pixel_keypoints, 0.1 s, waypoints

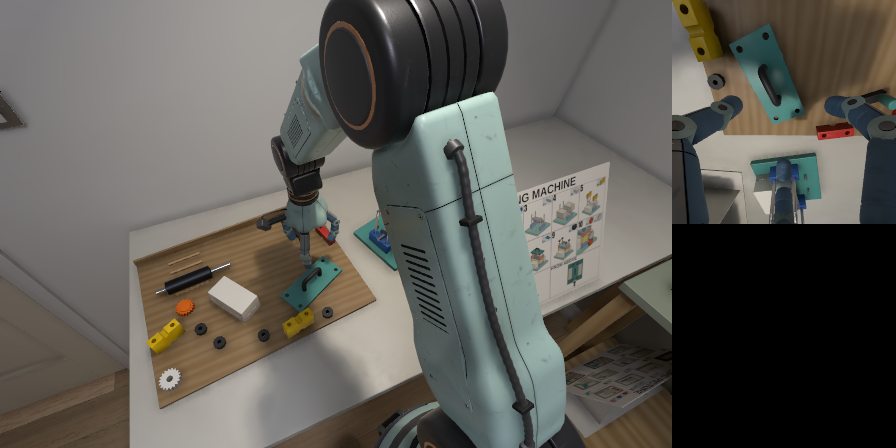R -58 47 751, 3 67 74, 4 -74 67, 88, tips 0 -53 147, 45 26 147, -45 26 147. Base. Head -39 48. Camera 721, 0 -67 -74

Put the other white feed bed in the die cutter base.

R432497486430583485449523489t500500500i500500500m500500500 B500500500 E501500
